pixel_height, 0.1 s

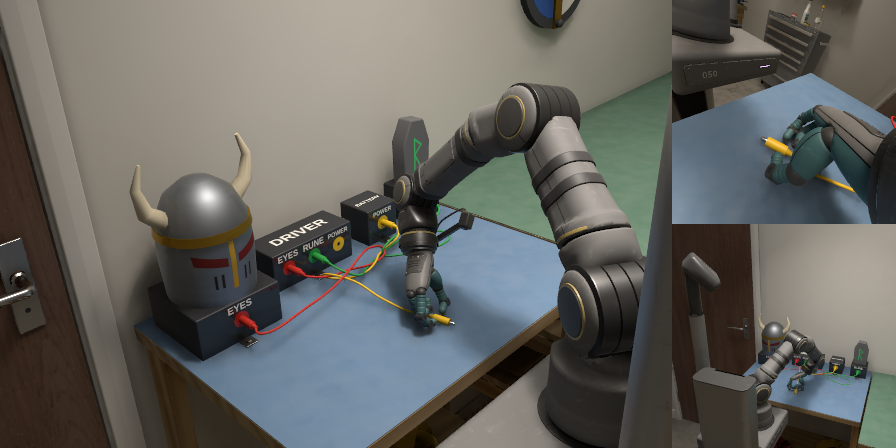R 123 650 949, 35 91 -23, -54 0 -84, 13, tips 15 21 91, 15 57 92, 6 37 62. Base. Camera 655, -3 44 90, 100 7 0

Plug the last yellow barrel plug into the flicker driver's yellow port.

R439323000500500500501t500500500i500500500m500500499
